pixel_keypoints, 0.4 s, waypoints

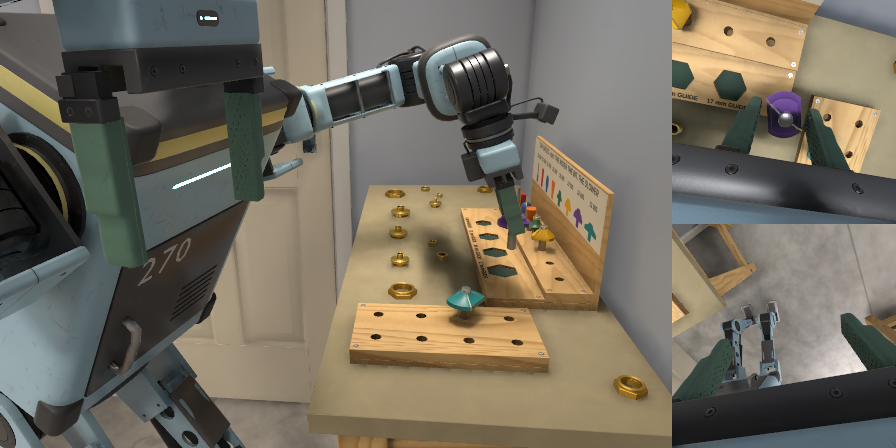R -85 -10 320, 4 94 33, -38 32 -87, 110. L 258 -6 766, 34 90 28, -13 34 -93, 45. Base. Camera 396, -4 -94 -33

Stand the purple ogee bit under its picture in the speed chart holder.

R332157499 L686384580708500586700482569 B500500500
